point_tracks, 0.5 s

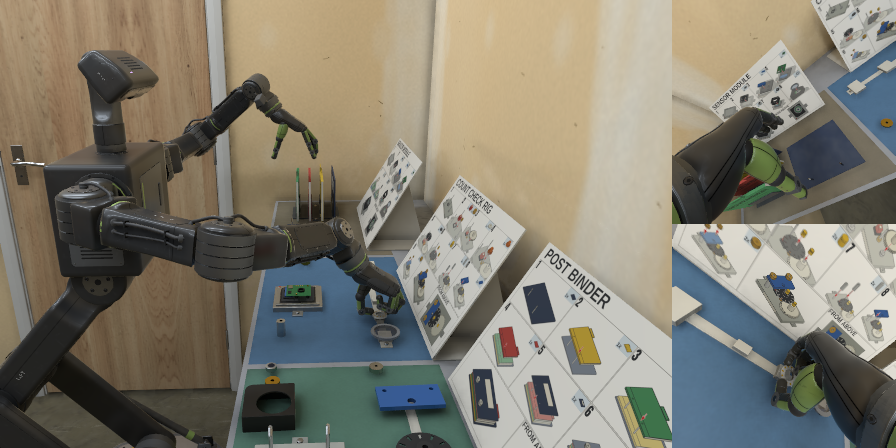R 96 205 1156, -1 95 31, 100 -1 6, 12, tips 17 27 106, 18 64 107, 6 44 68, -10 41 61, -21 40 55. L -124 -205 1561, 0 95 32, -100 2 -5, 96, tips 15 12 123, 21 -106 124, 4 -106 125, -13 -107 122, -28 -104 102. Base. Camera 565, 1 -95 -32
0: (381.0, 265.5, 1.118)
1: (371.6, 315.9, 1.155)
2: (385.9, 315.7, 1.157)
3: (0.017, 0.027, 0.106)
4: (0.018, 0.064, 0.107)
5: (0.006, 0.044, 0.068)
6: (-0.010, 0.041, 0.061)
7: (-0.021, 0.040, 0.055)
10: (292.1, 113.1, 1.523)
11: (273.7, 154.3, 1.558)
12: (312.7, 153.8, 1.564)
13: (0.015, 0.012, 0.123)
14: (0.021, -0.106, 0.124)
15: (0.004, -0.106, 0.125)
16: (-0.013, -0.107, 0.122)
17: (-0.028, -0.104, 0.102)
base: (0.000, 0.000, 0.000)

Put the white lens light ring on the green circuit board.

0: (380.7, 250.9, 1.108)
1: (372.1, 302.2, 1.145)
2: (384.9, 302.0, 1.147)
3: (0.017, 0.029, 0.105)
4: (0.018, 0.062, 0.107)
5: (0.006, 0.044, 0.069)
10: (292.1, 113.1, 1.523)
11: (273.7, 154.3, 1.558)
12: (312.8, 153.8, 1.564)
